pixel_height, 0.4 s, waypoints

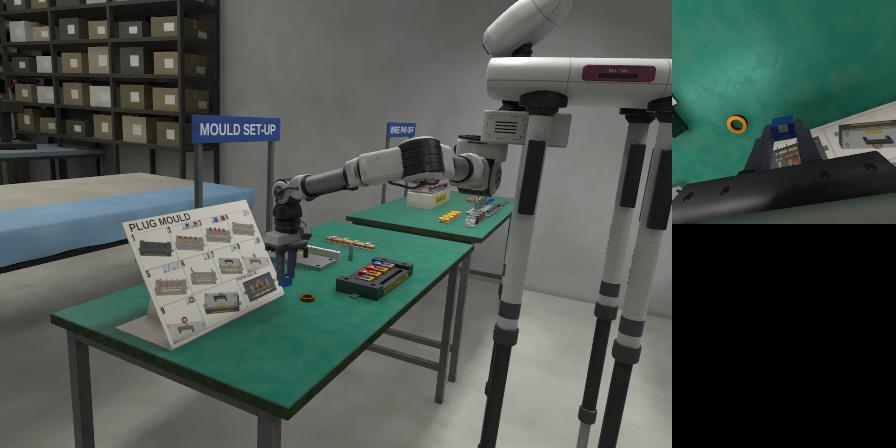R -110 418 1209, 0 100 0, -62 1 -78, 29. Base. Camera 523, 1 22 98, 100 -6 0

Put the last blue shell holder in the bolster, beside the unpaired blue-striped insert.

R285274105500500500472 B498433508
